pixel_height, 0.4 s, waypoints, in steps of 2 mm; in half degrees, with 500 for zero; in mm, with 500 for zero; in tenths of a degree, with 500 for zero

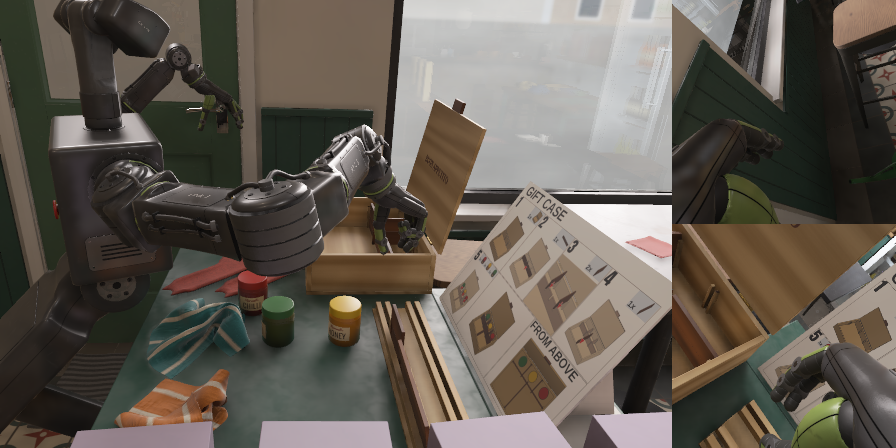R 124 392 850, -1 100 1, 88 0 47, 28, tips 16 25 124, 24 69 125, 6 69 125, -10 40 66, -21 39 60. L -332 318 1496, 0 100 0, -89 0 -45, 96, tips 15 12 123, 21 -106 124, 4 -106 125, -13 -107 122, -28 -104 102. Base. Camera 1347, 1 38 92, 100 -4 0

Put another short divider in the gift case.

R398273474500539500499t500500500i500500500m500500500r500500500l500500499 L220125515500500500500 B500500500
